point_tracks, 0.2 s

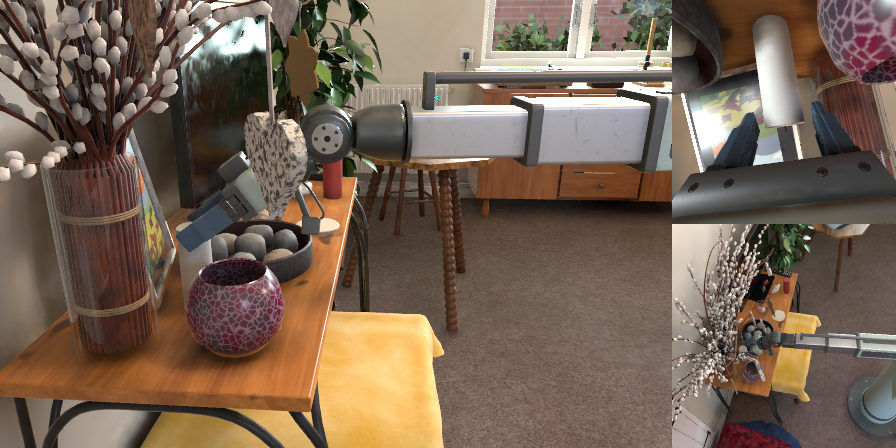R -189 6 765, -81 56 16, 5 33 -94, 64. Camera 377, -1 -94 -34
0: (265.0, 176.4, 0.746)
1: (199.7, 217.5, 0.804)
2: (188.1, 238.9, 0.725)

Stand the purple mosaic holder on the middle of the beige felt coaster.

0: (284.2, 164.9, 0.741)
1: (215.8, 207.5, 0.796)
2: (208.6, 228.2, 0.720)
